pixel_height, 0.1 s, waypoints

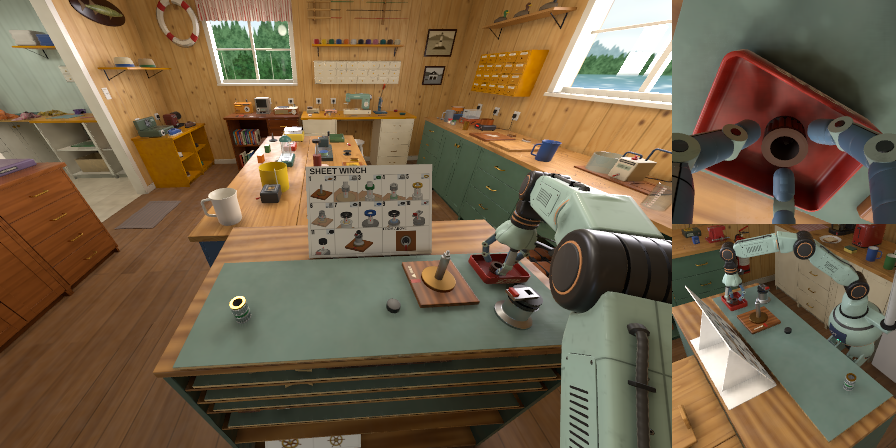R 492 482 487, 0 100 1, -100 0 -5, 43, tips 0 -29 147, 26 15 147, -26 15 147. Base. Head -2 34. Camera 523, 0 57 82, 100 0 0

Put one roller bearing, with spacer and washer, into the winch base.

R504252090500498500501t500500500i500500500m500500500 B500500500 E499500
